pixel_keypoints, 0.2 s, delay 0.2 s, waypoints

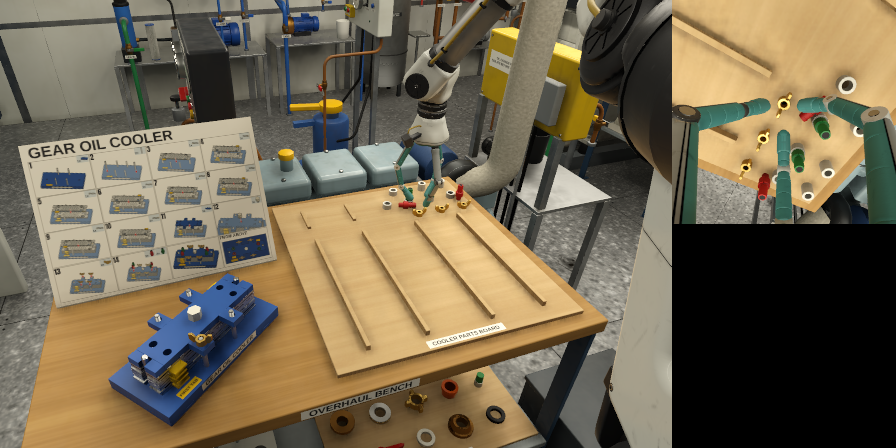R 199 -62 1113, 0 83 56, -30 -54 79, 34, tips 0 -24 199, 20 11 199, -21 12 199. Base. Camera 1483, 1 -83 -56

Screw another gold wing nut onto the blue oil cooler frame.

R589392502589470502579453502t500499500i499499500m499500500 B500500500
